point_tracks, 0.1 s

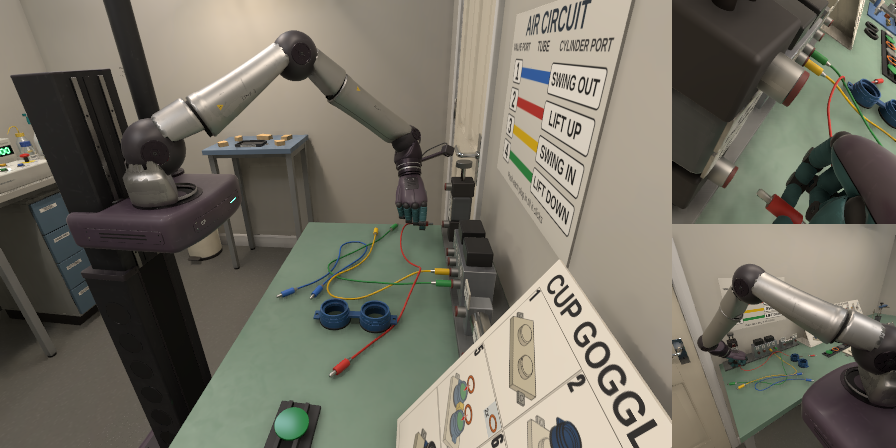R 221 10 912, 19 89 41, -15 44 -89, 1, tips 18 35 105, 19 57 107, 7 45 62, -10 43 56, -22 42 51. Base. Camera 454, -7 -90 -43
0: (416.1, 183.2, 0.863)
1: (420.3, 225.2, 0.921)
2: (420.8, 228.8, 0.903)
3: (0.018, 0.035, 0.105)
4: (0.019, 0.057, 0.107)
5: (0.007, 0.045, 0.062)
6: (-0.010, 0.043, 0.056)
7: (-0.022, 0.042, 0.051)
base: (0.000, 0.000, 0.000)

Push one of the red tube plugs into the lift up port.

0: (417.9, 183.3, 0.862)
1: (422.2, 225.5, 0.919)
2: (423.0, 228.9, 0.901)
3: (0.021, 0.049, 0.098)
4: (0.022, 0.043, 0.099)
7: (-0.021, 0.041, 0.051)
